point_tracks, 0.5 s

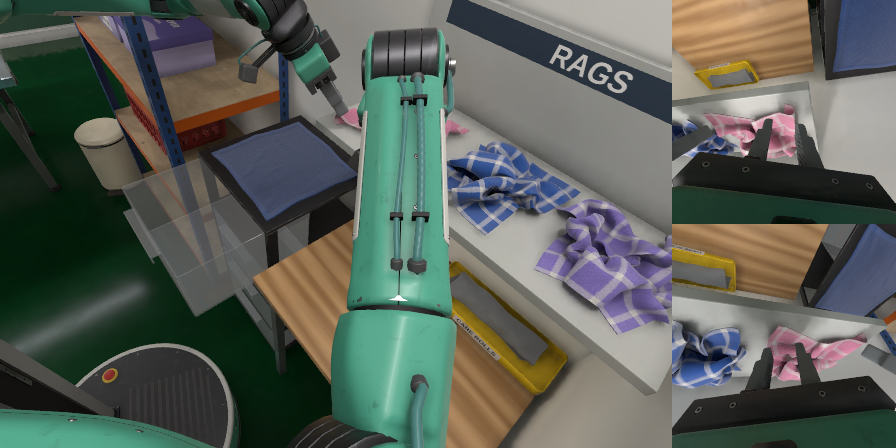R 105 -129 559, 17 15 97, -90 -38 21, 30. L 3 -220 624, 47 45 76, -26 -75 61, 31. Base. Camera 1575, 9 -65 -76
0: (401.4, 107.8, 0.442)
1: (414.9, 148.0, 0.553)
2: (385.5, 137.7, 0.564)
10: (300.2, 45.0, 0.532)
11: (333.0, 93.6, 0.639)
12: (340.4, 108.8, 0.608)
base: (0.000, 0.000, 0.000)

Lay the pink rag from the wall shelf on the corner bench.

0: (401.1, 109.4, 0.447)
1: (414.5, 149.0, 0.558)
2: (385.3, 138.8, 0.569)
10: (302.3, 48.3, 0.537)
11: (334.6, 96.0, 0.644)
12: (342.0, 111.2, 0.613)
